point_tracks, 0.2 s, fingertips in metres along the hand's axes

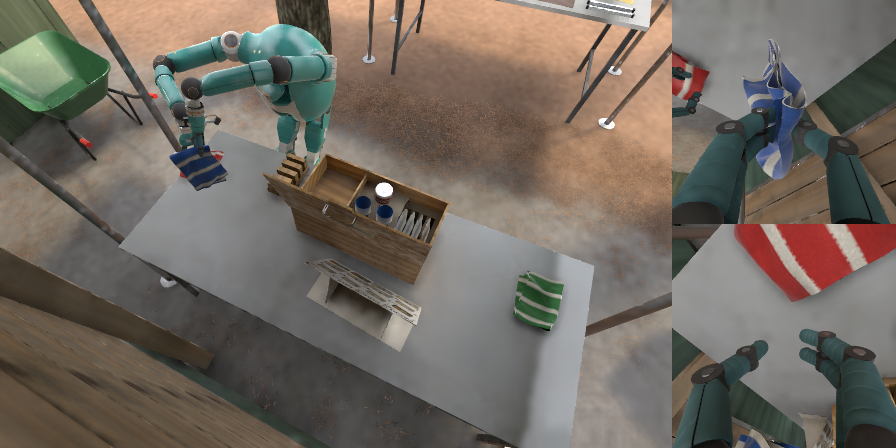R -641 -287 1614, 5 79 61, 76 -43 49, 34, tips 0 -26 145, 12 25 147, -12 25 146. L -511 -275 1319, -14 75 64, 36 64 -67, 1, tips 0 11 146, 12 -7 147, -12 -7 146. Base. Camera 1382, -3 -49 -87
0: (188.1, 136.2, 1.541)
1: (190.4, 162.7, 1.601)
2: (201.6, 158.8, 1.627)
3 thumb: (0.000, -0.026, 0.145)
4 index: (0.012, 0.025, 0.147)
5 middle: (-0.012, 0.025, 0.146)
10: (195.7, 119.9, 1.242)
11: (199.7, 151.4, 1.312)
12: (199.1, 148.6, 1.326)
13 thumb: (0.000, 0.011, 0.146)
14 index: (0.012, -0.007, 0.147)
15 middle: (-0.012, -0.007, 0.146)
base: (0.000, 0.000, 0.000)

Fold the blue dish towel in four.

0: (188.1, 136.1, 1.541)
1: (190.3, 162.7, 1.600)
2: (201.6, 158.7, 1.627)
3 thumb: (0.000, -0.027, 0.145)
4 index: (0.012, 0.026, 0.147)
10: (195.3, 121.6, 1.235)
11: (199.9, 153.0, 1.306)
12: (198.6, 150.4, 1.319)
13 thumb: (0.000, -0.006, 0.138)
14 index: (0.012, 0.006, 0.141)
15 middle: (-0.012, 0.005, 0.141)
